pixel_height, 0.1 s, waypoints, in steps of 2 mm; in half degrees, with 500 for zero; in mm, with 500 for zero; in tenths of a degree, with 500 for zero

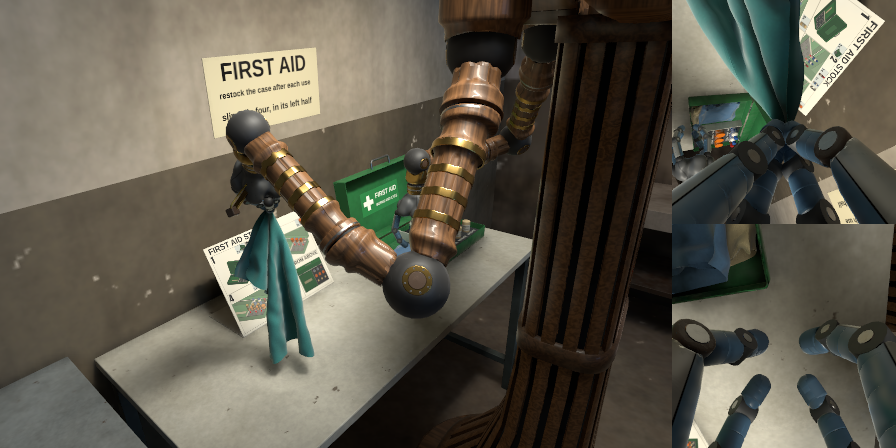R 233 680 1387, 0 100 0, -11 0 -99, 45, tips 0 -32 179, 32 0 179, 0 32 179, -32 0 179. L -183 385 1040, -3 75 66, -96 16 -24, 0, tips 0 9 181, 10 0 184, 1 -10 184, -9 0 183. Base. Camera 1678, -2 40 92, 100 5 0

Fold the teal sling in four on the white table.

R414242499t500500500i500500500m500500500r500500500 L285192652499507490500t500471480i455500469m500545469r545500469 B500500500
